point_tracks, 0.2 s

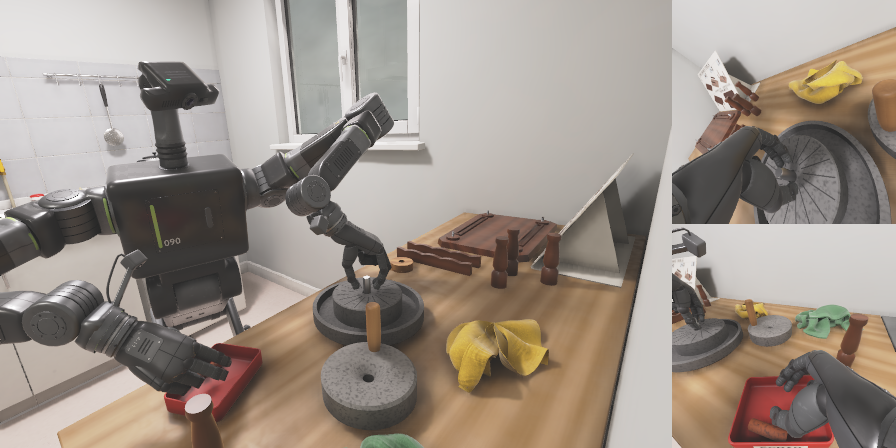R -203 229 564, 41 56 72, 83 10 -55, 28, tips 15 25 124, 24 68 126, 6 68 126, -10 40 64, -22 40 58. L 64 124 725, 7 94 34, -100 9 -3, 28, tips 15 -25 124, 23 -68 125, 7 -69 125, -10 -41 64, -21 -39 58. Base. Camera 416, -7 -96 -29
0: (154.6, 338.6, 0.478)
1: (203.0, 357.2, 0.577)
2: (221.4, 366.5, 0.551)
3: (0.015, 0.025, 0.124)
4: (0.024, 0.068, 0.126)
5: (0.006, 0.068, 0.126)
6: (-0.010, 0.040, 0.064)
7: (-0.022, 0.040, 0.058)
10: (362.5, 228.6, 0.685)
11: (354.0, 282.4, 0.725)
12: (376.3, 280.3, 0.726)
13: (0.015, -0.025, 0.124)
14: (0.023, -0.068, 0.125)
15: (0.007, -0.069, 0.125)
16: (-0.010, -0.041, 0.064)
17: (-0.021, -0.039, 0.058)
base: (0.000, 0.000, 0.000)

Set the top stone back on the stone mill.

0: (156.8, 320.7, 0.477)
1: (201.3, 348.1, 0.572)
2: (219.8, 357.1, 0.545)
3: (0.015, 0.026, 0.124)
4: (0.024, 0.069, 0.126)
6: (-0.010, 0.040, 0.065)
10: (362.0, 217.2, 0.681)
11: (353.4, 272.6, 0.718)
12: (376.0, 270.5, 0.720)
13: (0.015, -0.026, 0.124)
14: (0.023, -0.067, 0.125)
16: (-0.010, -0.041, 0.065)
17: (-0.022, -0.039, 0.059)
